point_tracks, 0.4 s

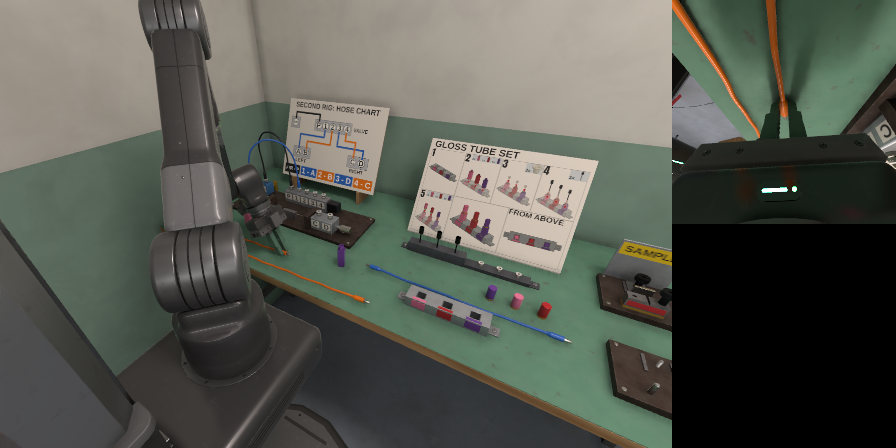R -161 75 896, 38 87 32, 50 -48 72, 11. Base. Camera 562, -2 -84 -54
0: (261.8, 212.7, 0.858)
1: (277.1, 251.2, 0.885)
2: (283.6, 245.6, 0.907)
base: (0.000, 0.000, 0.000)

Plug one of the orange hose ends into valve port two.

0: (263.3, 188.6, 0.816)
1: (275.6, 230.1, 0.850)
2: (280.2, 226.9, 0.865)
